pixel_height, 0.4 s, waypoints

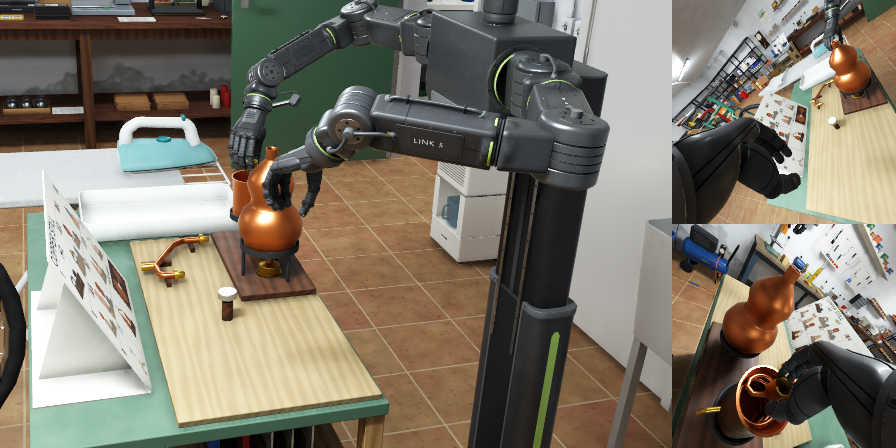R -150 635 1844, 0 100 -3, -29 -3 -96, 31, tips 13 18 105, 18 62 106, 3 61 106, -10 61 102, -23 62 92. L -36 496 1249, -7 100 6, 79 9 -60, 22, tips 13 -22 104, 18 -57 105, 3 -57 105, -11 -57 102, -23 -59 92. Base. Camera 856, 2 39 92, 100 -6 0

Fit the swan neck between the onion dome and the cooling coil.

R250150249500506499495t500502500i500497500m500497500r500498500l500498500 L293204360500500500501t500500500l500500500 B500500500
